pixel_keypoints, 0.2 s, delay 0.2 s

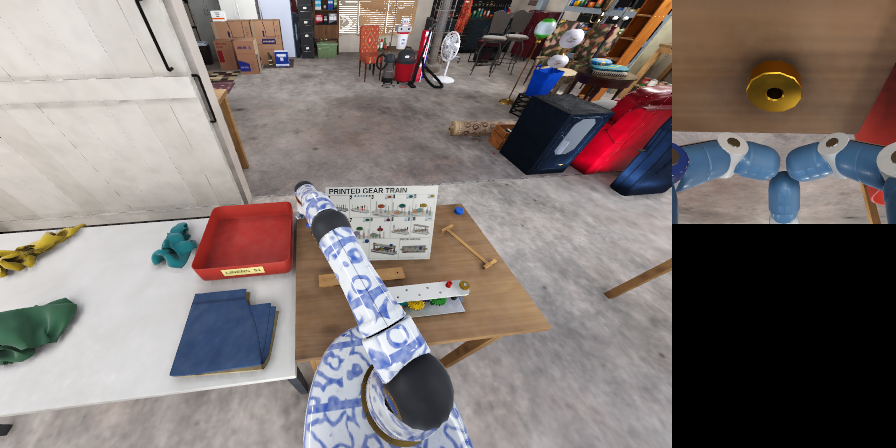R -130 -50 1056, -6 28 96, -92 -39 5, 5, tips 0 -12 133, 9 5 132, -8 5 132. Base. Camera 778, 0 -68 -73

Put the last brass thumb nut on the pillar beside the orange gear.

R471472508476487507469482508t500500500i501501501m499501500 B500500500
